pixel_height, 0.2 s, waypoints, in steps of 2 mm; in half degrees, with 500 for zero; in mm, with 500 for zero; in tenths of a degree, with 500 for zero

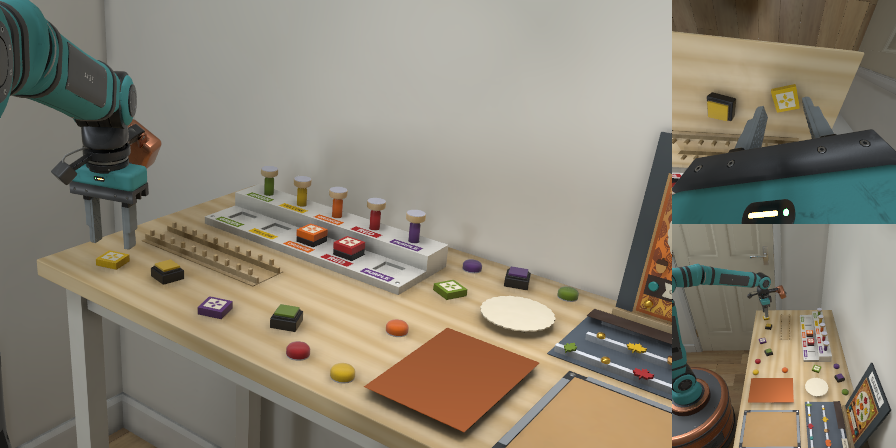R -325 533 1234, 1 100 3, -95 0 32, 50. Base. Camera 1380, 2 37 93, 100 -5 0

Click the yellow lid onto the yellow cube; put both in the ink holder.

R112241419
